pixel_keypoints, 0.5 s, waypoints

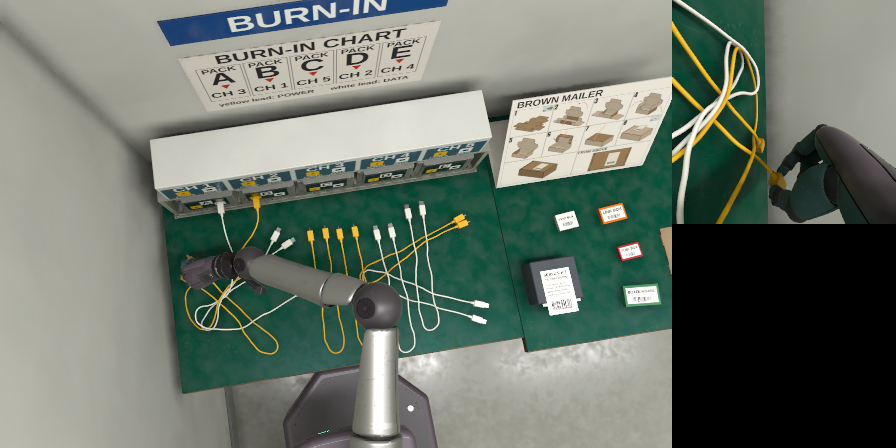R -369 105 1520, -45 -34 82, -74 66 -13, 4, tips 16 33 124, 16 60 126, 6 44 66, -10 40 59, -21 40 53. Base. Camera 1581, 0 -19 -98

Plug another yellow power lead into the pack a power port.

R358547497364508499358510500t500508498i501492497m500501498r499502498l500501499 B500500500
